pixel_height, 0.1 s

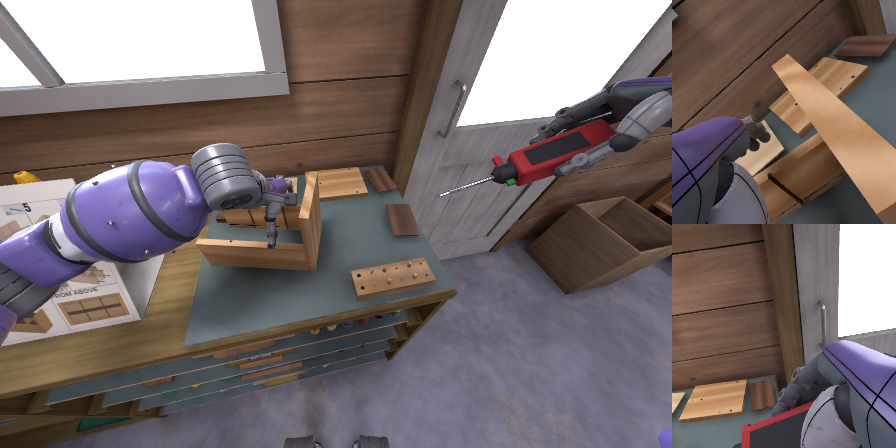R 295 165 282, -63 77 11, 17 0 98, 33, tips -5 21 121, 22 65 125, 5 72 125, -12 79 122. L -124 381 347, 0 100 0, -6 0 -100, 96, tips 15 36 106, 21 -130 107, 4 -130 108, -13 -131 104. Base. Head 0 49. Camera 500, 0 75 66, 100 0 0

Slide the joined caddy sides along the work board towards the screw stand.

R549147336500500500485t512534491i499485495m499486495r500496500 L282223102t500500500i500500500m500501500r500500501 B500500500 E499499
